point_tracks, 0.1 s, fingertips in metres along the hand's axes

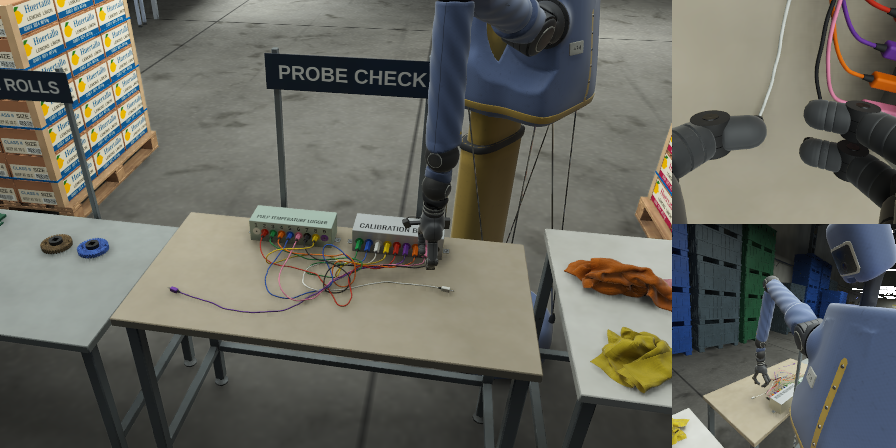R 275 105 1741, 1 78 62, 1 -62 78, 24, tips 0 -24 158, 15 23 160, -15 23 160. Base. Camera 1123, 0 -84 -54
0: (430.6, 226.9, 1.667)
1: (427.7, 263.1, 1.724)
2: (426.1, 253.2, 1.759)
3 thumb: (0.000, -0.024, 0.158)
4 index: (0.015, 0.023, 0.160)
5 middle: (-0.015, 0.023, 0.160)
base: (0.000, 0.000, 0.000)

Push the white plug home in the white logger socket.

0: (442.7, 234.8, 1.667)
1: (439.5, 272.2, 1.717)
2: (439.6, 263.0, 1.753)
3 thumb: (0.000, -0.024, 0.159)
